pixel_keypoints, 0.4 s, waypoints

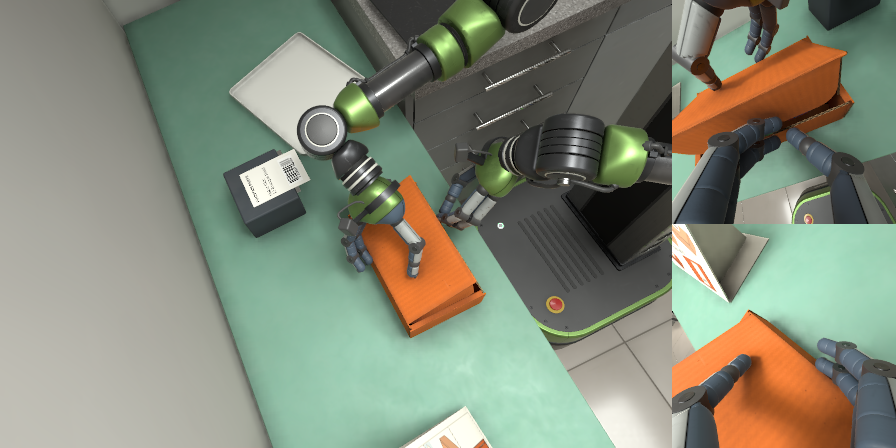R 82 65 799, 20 85 48, -83 -11 54, 71, tips 0 -45 145, 12 44 146, -12 42 146. L 188 -19 823, -51 58 64, 1 -73 68, 5, tips 0 11 145, 12 -11 147, -12 -10 147. Base. Camera 1656, -13 -39 -91

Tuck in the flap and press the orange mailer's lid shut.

R559474500579574529529554501t500500500i500500500m500499500 L684392492628454496632473492t500499501i500499500m500500500 B500500500
